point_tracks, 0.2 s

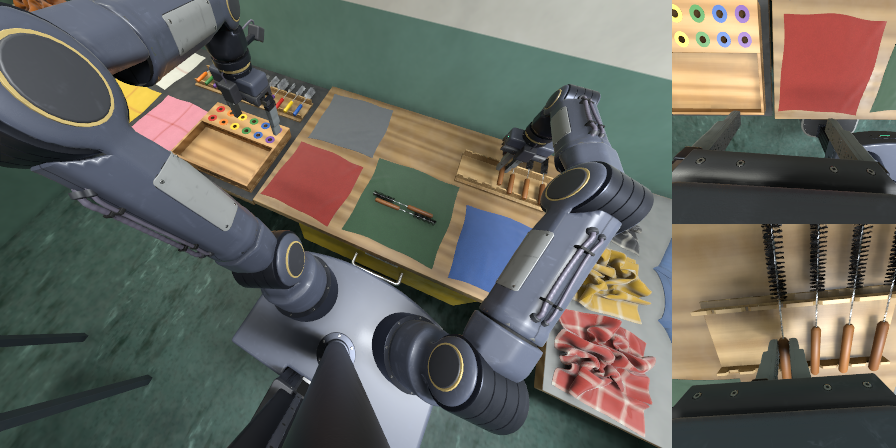R 528 -179 720, 0 40 92, 91 39 -17, 13. L -196 -254 560, 0 41 91, 87 45 -20, 110. Base. Head 30 66. Camera 1464, 0 -40 -92
0: (533.2, 137.6, 0.610)
1: (497.6, 164.2, 0.723)
2: (508.5, 167.8, 0.717)
10: (235.3, 68.7, 0.450)
11: (276.6, 128.7, 0.547)
12: (234.1, 109.5, 0.573)
base: (0.000, 0.000, 0.000)
head: (0.519, 1.154)

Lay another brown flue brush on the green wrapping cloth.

0: (536.4, 133.3, 0.587)
1: (499.5, 161.8, 0.699)
2: (509.8, 164.9, 0.694)
10: (235.3, 68.8, 0.450)
11: (276.6, 128.7, 0.547)
12: (234.1, 109.5, 0.573)
